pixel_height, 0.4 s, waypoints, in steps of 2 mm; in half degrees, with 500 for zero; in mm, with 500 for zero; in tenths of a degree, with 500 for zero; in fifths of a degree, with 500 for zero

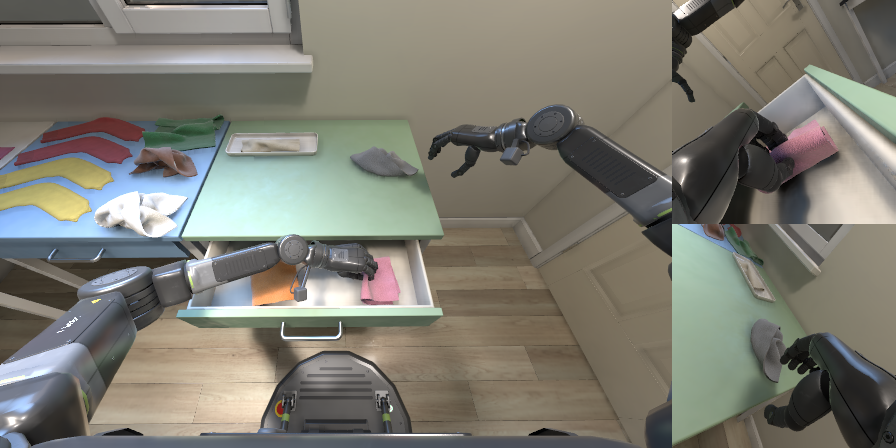R 284 418 487, -17 97 17, -68 -24 69, 59, tips 15 10 124, 21 84 125, 4 84 125, -13 85 122, -27 86 110. L 75 609 253, 45 89 0, -89 45 -1, 6, tips 16 -41 122, 21 -62 125, 4 -62 125, -12 -57 122, -28 -59 109. Base. Head 0 48. Camera 1290, 0 82 58, 100 0 0

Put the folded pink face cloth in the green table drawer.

R443163436500500500501t500500500i500499500m500500500r500500500l500500500 L359277337500500499494t501488496i500510497m500505498r500500500l500500500 E499500
